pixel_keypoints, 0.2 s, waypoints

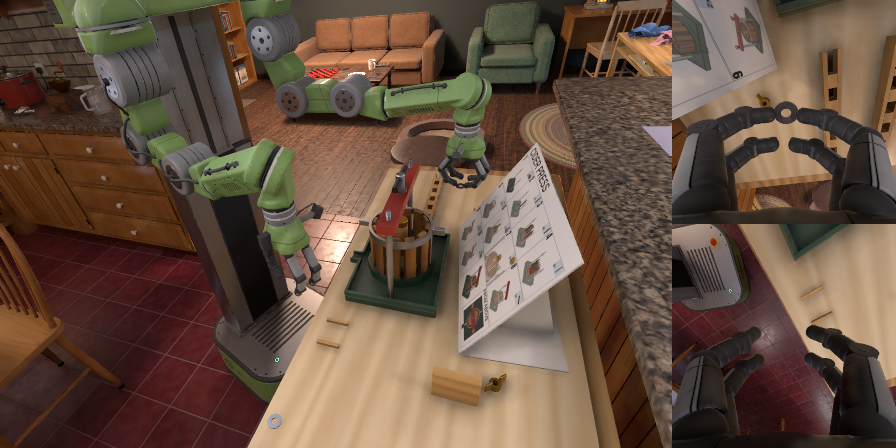R -84 109 756, 10 81 58, 66 37 -65, 49, tips 18 -33 147, 18 33 146, -18 33 147, -18 -33 146. L 352 -111 1017, 15 79 60, -82 -24 51, 19, tips 18 19 131, 18 -16 131, -18 -13 130, -18 13 130. Base. Camera 668, -11 -81 -58

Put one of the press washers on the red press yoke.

R448508500450567497468588503i500500500m500500500r500499500 L625369427617432429626434436t500496498i500506497m500503498r500497498 B500500500
